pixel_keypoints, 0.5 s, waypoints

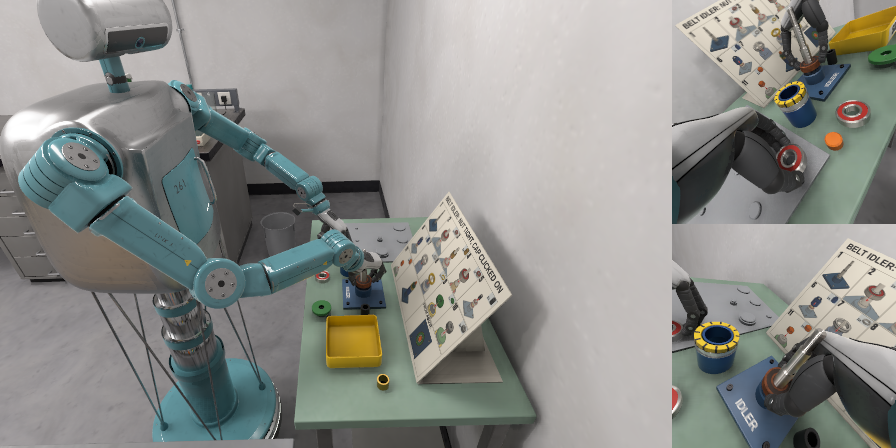R 77 156 1013, -8 69 72, 92 -23 32, 41, tips 15 19 124, 21 75 125, 4 75 125. L -6 88 1196, -5 93 38, -92 -18 33, 41, tips 15 -18 124, 21 -74 125, 4 -74 125. Base. Camera 1552, -3 -85 -53

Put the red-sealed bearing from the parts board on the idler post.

R533506458519554464534547459t502518497i499487498m500493499 L500460460491511459505514463t502483497i500513498m500507499 B500500500
